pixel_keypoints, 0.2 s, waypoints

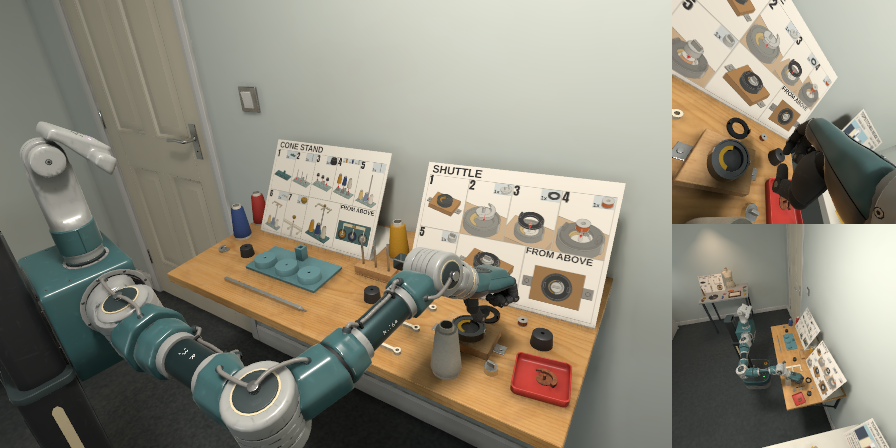R 296 166 838, 41 80 45, 71 -58 40, 5, tips 17 32 106, 18 62 108, 6 44 74, -10 40 66, -21 39 59. Base. Camera 664, -10 -88 -46

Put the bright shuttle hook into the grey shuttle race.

R607547546625621543631604548t500499500i500500500m500500500r500500500l500500500 B500500500
